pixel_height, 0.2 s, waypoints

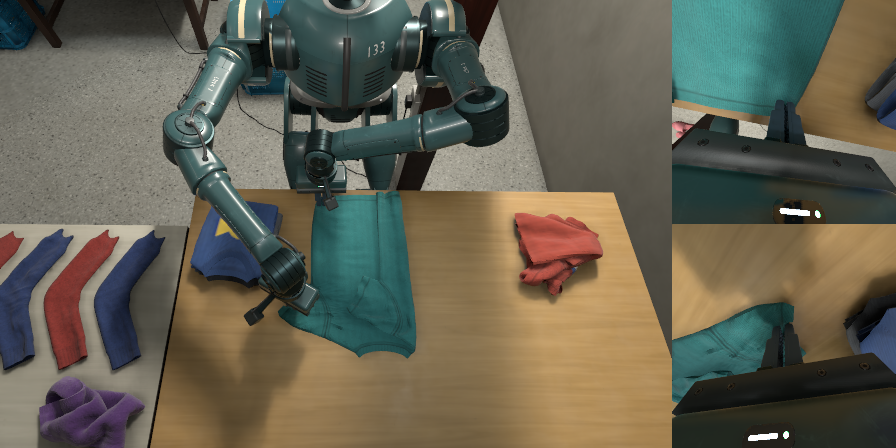R -79 845 216, 0 100 -1, -86 0 50, 5. L -21 845 470, -1 100 0, -100 -1 -3, 2. Base. Camera 859, 1 90 43, 100 -2 0

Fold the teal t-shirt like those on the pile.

R292301019500497500501 L322200013500500501501
